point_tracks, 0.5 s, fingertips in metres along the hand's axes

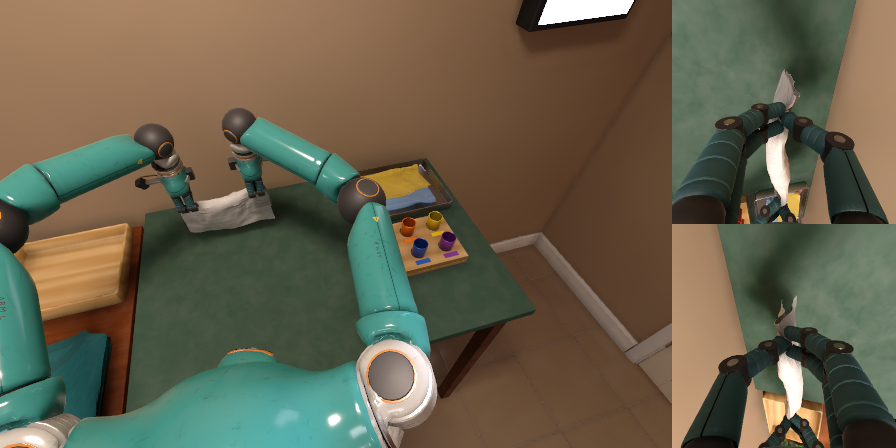R -213 -96 938, -6 45 89, 27 87 -42, 0, tips 0 -3 145, 12 8 147, -12 8 146. L -377 -54 914, -6 47 88, -26 -86 44, 0, tips 0 6 144, 12 -6 146, -12 -6 145. Base. Camera 1685, -1 -66 -75
0: (247.6, 158.9, 0.832)
1: (254.0, 183.6, 0.943)
2: (255.3, 189.8, 0.934)
3 thumb: (0.000, -0.003, 0.145)
4 index: (0.012, 0.008, 0.147)
5 middle: (-0.012, 0.008, 0.146)
10: (173.0, 174.7, 0.809)
11: (188.8, 199.0, 0.919)
12: (189.4, 205.5, 0.910)
13 thumb: (0.000, 0.006, 0.144)
14 index: (0.012, -0.006, 0.146)
15 middle: (-0.012, -0.006, 0.145)
base: (0.000, 0.000, 0.000)

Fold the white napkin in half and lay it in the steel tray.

0: (272.9, 140.1, 0.862)
1: (276.3, 165.8, 0.974)
2: (277.8, 171.7, 0.965)
3 thumb: (0.000, 0.004, 0.140)
4 index: (0.012, -0.001, 0.143)
5 middle: (-0.012, 0.002, 0.143)
10: (202.2, 157.4, 0.837)
11: (214.2, 182.7, 0.948)
12: (215.0, 188.9, 0.939)
13 thumb: (0.000, 0.000, 0.141)
14 index: (0.012, -0.001, 0.144)
15 middle: (-0.012, -0.002, 0.143)
